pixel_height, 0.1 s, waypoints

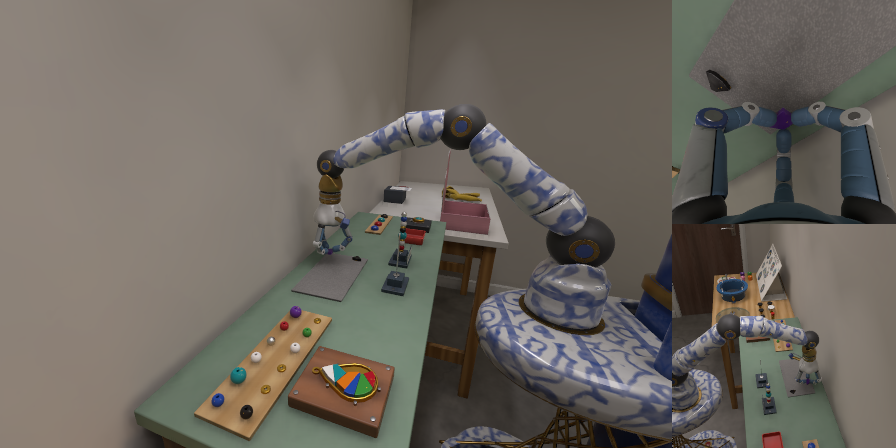R -17 370 836, -2 100 2, -100 -2 5, 19, tips 0 -18 132, 16 9 133, -15 8 133. Base. Camera 405, 0 32 95, 100 -1 0

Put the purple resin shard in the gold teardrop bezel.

R327247049503495505485t500502499i496498498m503498497 B501501500
